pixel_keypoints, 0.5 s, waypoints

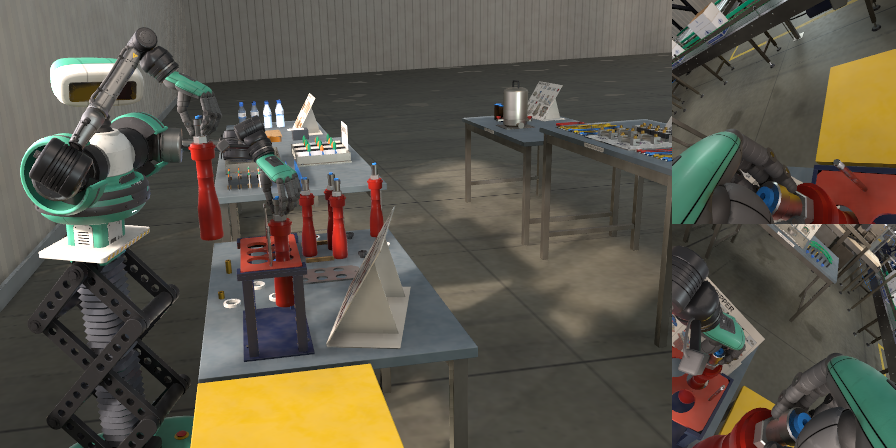R -309 -215 1552, 5 96 27, 100 -7 5, 20, tips 14 28 124, 20 63 126, 4 64 125, -12 57 122, -28 59 109. L -145 -37 1711, 7 96 27, -70 -15 69, 20, tips 15 -29 124, 21 -64 126, 4 -64 125, -12 -58 122, -28 -60 109. Base. Camera 799, -5 -96 -28

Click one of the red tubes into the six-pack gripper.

R359277500359358500370356499t501524492i499484494m500490496r500500500l500500500 L438438509440506506446508512t503476492i499516494m501509496l500500500 B500500500
